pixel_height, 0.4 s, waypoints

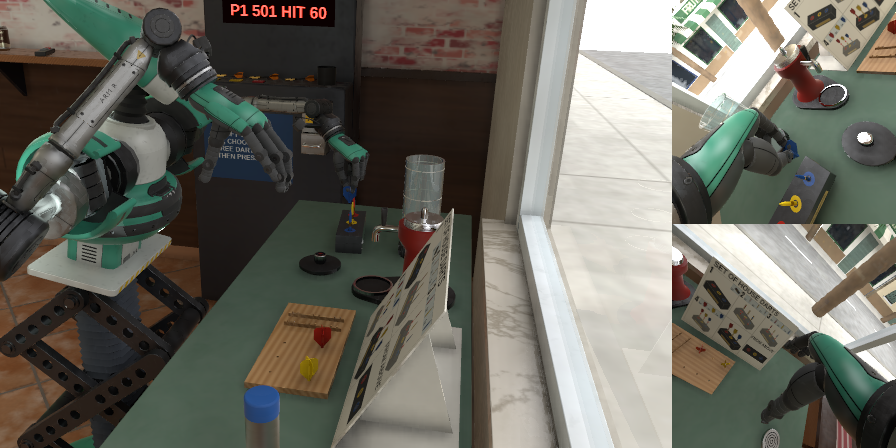R -124 263 857, 0 100 0, 99 0 -16, 96, tips 15 -12 123, 21 106 124, 4 106 125, -13 107 122, -28 104 102. L 48 488 1520, 6 100 -6, -79 9 61, 0, tips 15 -39 123, 16 -54 125, 6 -45 63, -10 -43 56, -22 -42 50. Base. Camera 669, 1 36 93, 100 -2 0

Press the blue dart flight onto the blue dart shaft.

R244176406t500500500 L350192156501505501500t503476489i505524487m500500500r500500500l500500500 B500500500
